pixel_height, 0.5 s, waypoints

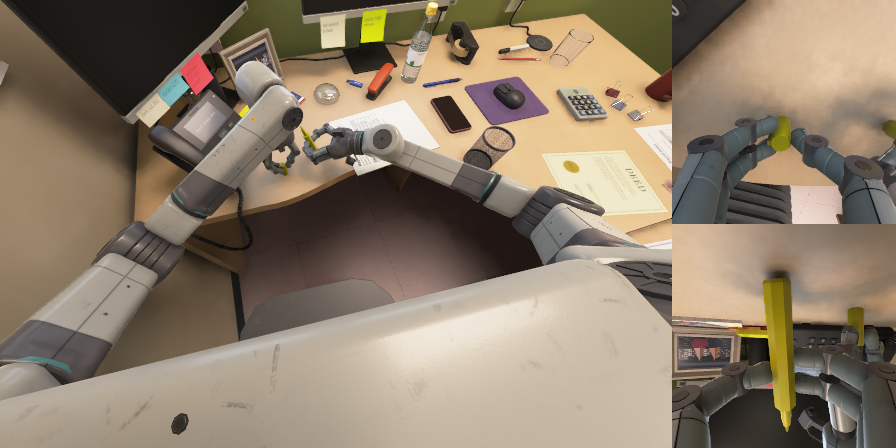R -65 517 472, -87 38 32, -32 7 -94, 11, tips 0 -15 128, 12 13 130, -12 13 130. L -135 540 408, 0 100 0, 88 0 47, 10, tips 0 14 146, 12 -13 147, -12 -13 147. Head -13 59. Camera 579, 3 92 39, 100 -3 0

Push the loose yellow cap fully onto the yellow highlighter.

R307142062500500500489t500515491i500485491m500487493 L283164039500500500490t500491496i500507497m500507497
